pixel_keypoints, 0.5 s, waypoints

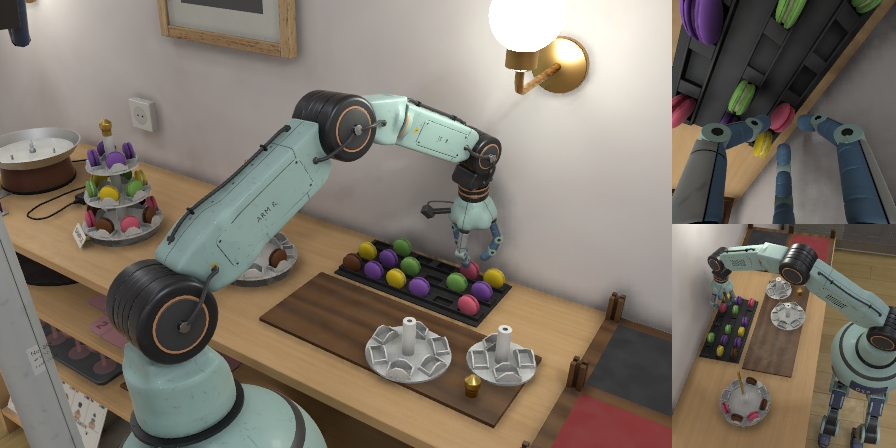R 282 64 1422, 9 81 58, 53 -53 66, 36, tips 0 -26 147, 23 13 147, -23 13 147. Base. Camera 1656, -1 -88 -48

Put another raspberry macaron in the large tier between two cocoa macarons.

R634487507627569506639544508t500499500i501501500m499500500
